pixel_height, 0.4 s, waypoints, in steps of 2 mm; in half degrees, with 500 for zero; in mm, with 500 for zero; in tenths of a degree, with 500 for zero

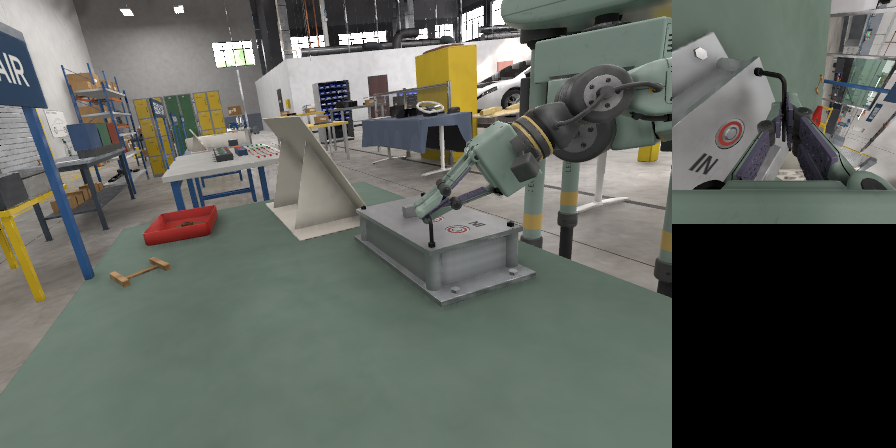R 117 164 528, -84 54 11, -54 -84 2, 4. Base. Camera 1139, -4 30 95, 99 12 0

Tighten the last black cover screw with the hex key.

R430210487500507500496
